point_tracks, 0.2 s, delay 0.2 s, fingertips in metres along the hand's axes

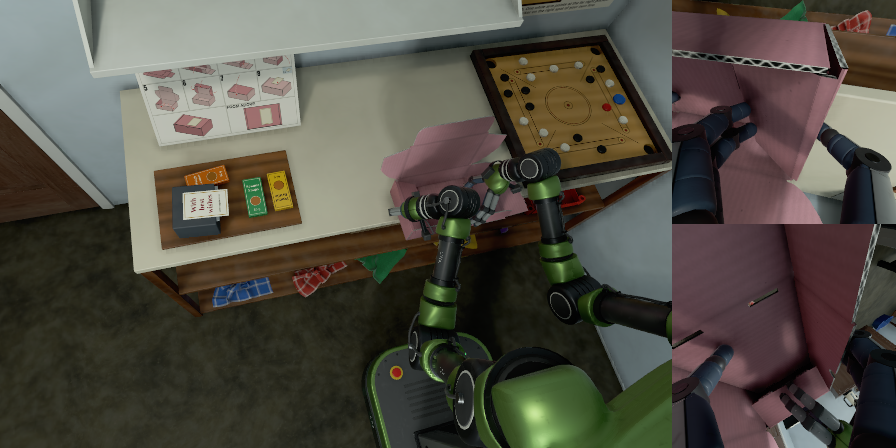R 378 -50 1239, -49 64 58, 10 71 -70, 106, tips 0 -64 145, 12 57 147, -12 61 146. L 205 -46 1214, -3 -5 100, -98 21 -2, 57, tips 0 35 145, 12 -42 146, -12 -36 146. Base. Camera 1900, 9 -37 -93
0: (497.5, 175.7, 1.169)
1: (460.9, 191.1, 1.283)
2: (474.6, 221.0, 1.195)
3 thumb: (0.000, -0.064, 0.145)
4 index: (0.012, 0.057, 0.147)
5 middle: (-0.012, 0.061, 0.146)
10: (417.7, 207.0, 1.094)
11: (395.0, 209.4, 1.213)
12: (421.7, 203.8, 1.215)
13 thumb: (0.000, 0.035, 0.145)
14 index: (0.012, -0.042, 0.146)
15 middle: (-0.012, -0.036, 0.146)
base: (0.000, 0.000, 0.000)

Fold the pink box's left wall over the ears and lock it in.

0: (494.7, 177.9, 1.183)
1: (459.5, 195.8, 1.294)
2: (473.3, 223.0, 1.202)
3 thumb: (0.000, -0.062, 0.146)
5 middle: (-0.012, 0.058, 0.147)
10: (417.8, 207.8, 1.109)
11: (394.4, 211.9, 1.225)
12: (415.5, 207.3, 1.232)
13 thumb: (0.000, 0.028, 0.144)
14 index: (0.012, -0.033, 0.146)
15 middle: (-0.012, -0.029, 0.145)
